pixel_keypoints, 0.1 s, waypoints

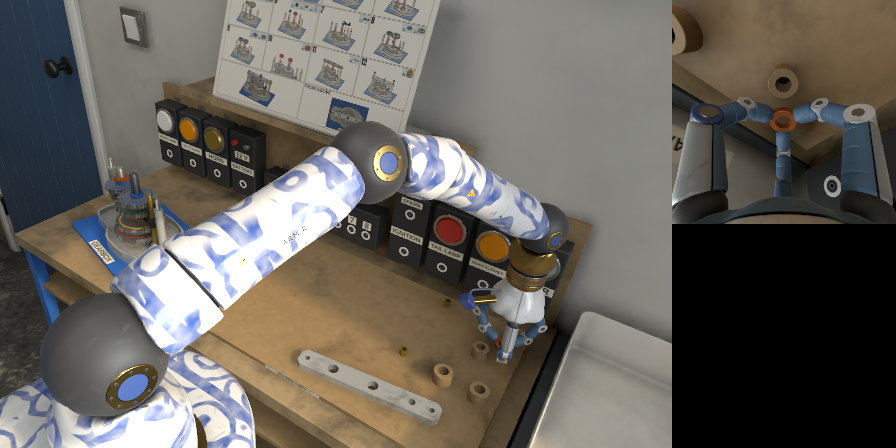R 291 215 912, -6 83 55, 34 -50 80, 25, tips 0 -21 132, 17 10 132, -18 10 132. Base. Camera 685, 7 -83 -55

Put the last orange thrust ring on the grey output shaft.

R677595487659683494660666482t500503498i496497497m504498497 B500500500
